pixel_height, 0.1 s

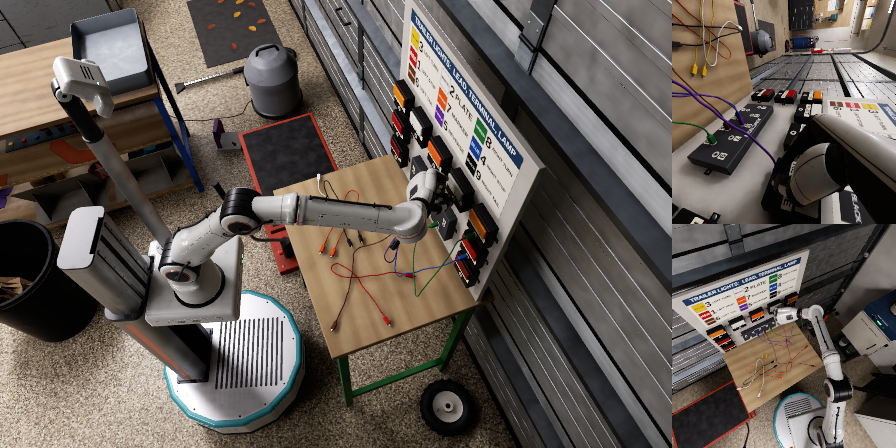R 261 1209 835, 75 61 26, -32 0 95, 0, tips 23 52 176, 23 80 178, 10 64 89, -14 61 80, -31 59 72. Base. Camera 1564, -5 85 53, 100 5 0

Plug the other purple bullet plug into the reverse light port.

R446197357500500499500t500522492i504478491m500500500r500500500l501500500 B500500500
